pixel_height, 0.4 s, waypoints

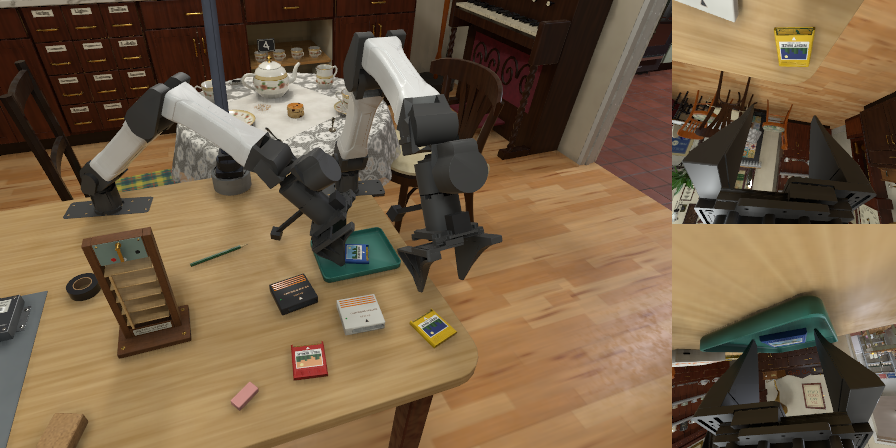R 16 612 682, 69 72 -4, 6 0 100, 75. L 177 503 490, 21 82 -53, 94 -1 35, 75. Camera 630, 1 62 78, 100 -1 0

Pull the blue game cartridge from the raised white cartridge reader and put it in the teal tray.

R336238046500500501500 L439278127
